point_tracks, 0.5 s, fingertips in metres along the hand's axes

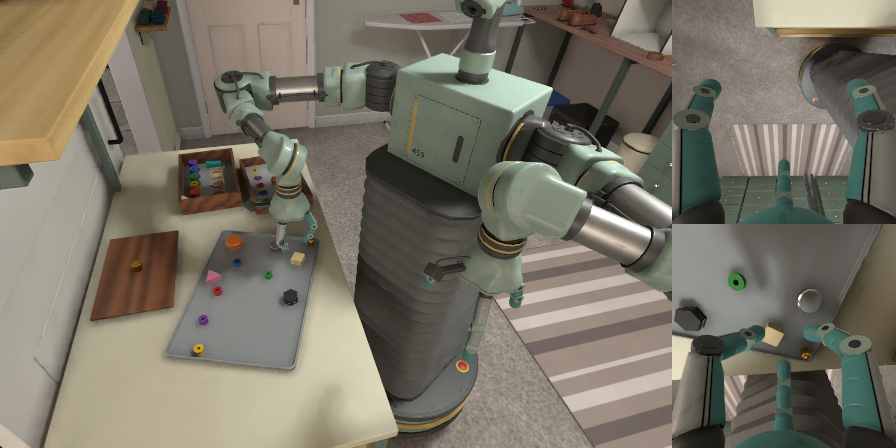R -113 37 1001, -4 75 67, 36 -61 70, 50, tips 0 -33 146, 29 17 147, -28 16 147. L 220 140 643, -3 75 66, -69 -49 53, 142, tips 0 82 147, 71 -41 147, -71 -41 147. Base. Camera 764, 3 -75 -66
0: (288.2, 200.7, 0.921)
1: (284.0, 246.8, 0.976)
2: (296.2, 229.1, 1.026)
3 thumb: (0.000, -0.033, 0.146)
4 index: (0.029, 0.017, 0.147)
5 middle: (-0.028, 0.016, 0.147)
10: (491.2, 258.5, 0.563)
11: (429.2, 280.9, 0.686)
12: (516.5, 341.6, 0.600)
13 thumb: (0.000, 0.082, 0.147)
14 index: (0.071, -0.041, 0.147)
15 middle: (-0.071, -0.041, 0.147)
base: (0.000, 0.000, 0.000)

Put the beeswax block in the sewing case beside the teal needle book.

0: (294.0, 213.0, 0.920)
1: (290.4, 258.8, 0.974)
2: (301.3, 240.2, 1.025)
10: (491.3, 258.0, 0.564)
11: (429.3, 280.6, 0.686)
12: (516.6, 341.2, 0.600)
